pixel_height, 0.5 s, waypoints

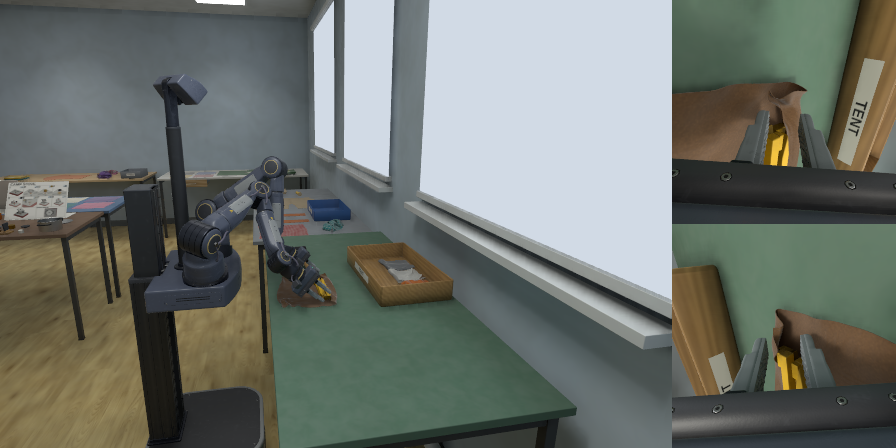R -44 651 1440, 74 66 15, -65 75 -13, 31. L -94 651 1669, 73 66 15, 65 -75 13, 28. Base. Camera 688, 0 25 97, 100 0 0

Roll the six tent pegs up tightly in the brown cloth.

R328295031500500500501 L318273029 B500500500
